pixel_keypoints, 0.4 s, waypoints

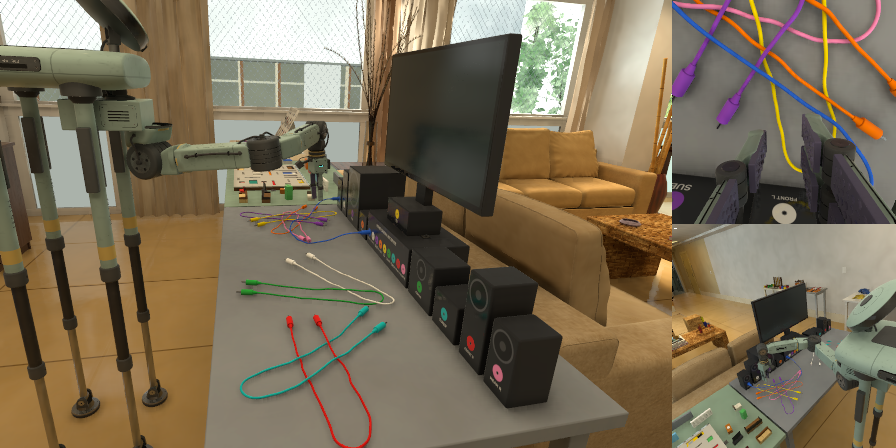R -67 -113 1590, 3 94 34, -36 -31 88, 26. Base. Camera 487, 4 -95 -32

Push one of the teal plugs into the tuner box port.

R486422404491474408483470407 B500500500
